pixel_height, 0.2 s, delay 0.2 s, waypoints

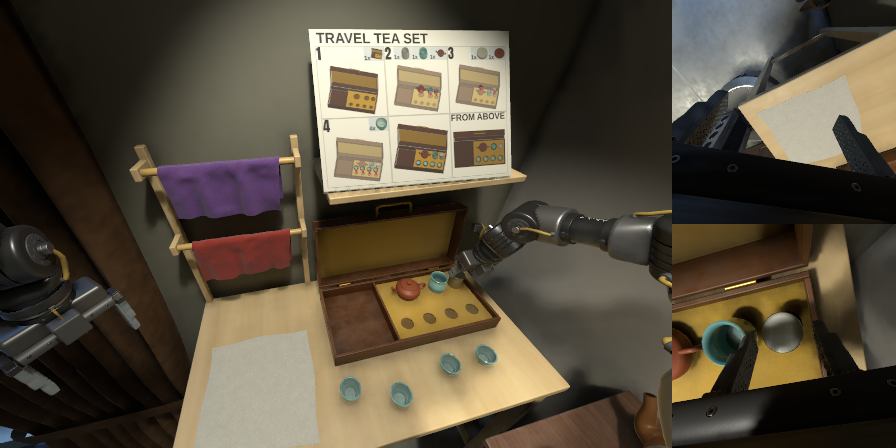R 400 585 561, -9 93 37, 97 0 23, 58. L -406 418 219, 0 100 0, 45 0 89, 110. Base. Head -14 35. Camera 680, 0 58 81, 100 0 0

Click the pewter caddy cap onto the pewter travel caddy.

R458272084499500500500 L094350262500500500500 B500500500 E503499
